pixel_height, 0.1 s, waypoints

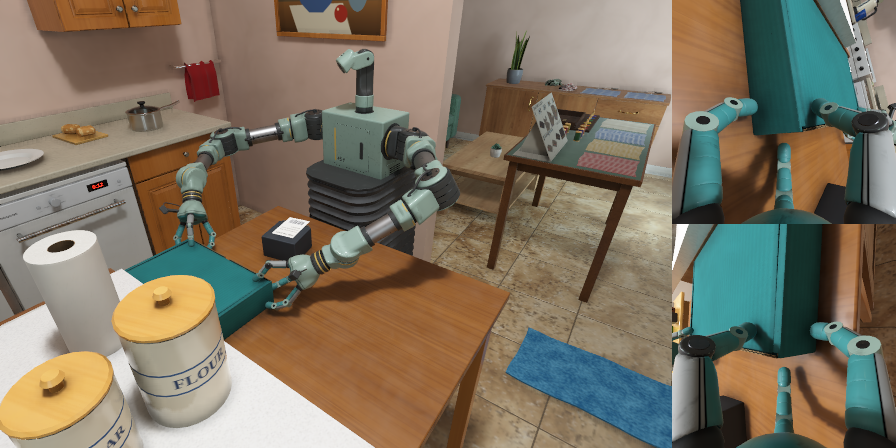R -450 660 1022, 15 64 -75, -17 77 62, 70, tips 0 -43 146, 37 21 147, -37 22 147. L -192 666 818, -88 47 -8, -47 -88 2, 69, tips 0 43 147, 37 -21 146, -37 -21 146. Base. Camera 710, -1 50 87, 100 1 0

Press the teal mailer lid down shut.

R196245049500500500499t500503500i500500500m501500501 L269287044500501500499t500498500i499500500m501500500 B499499500
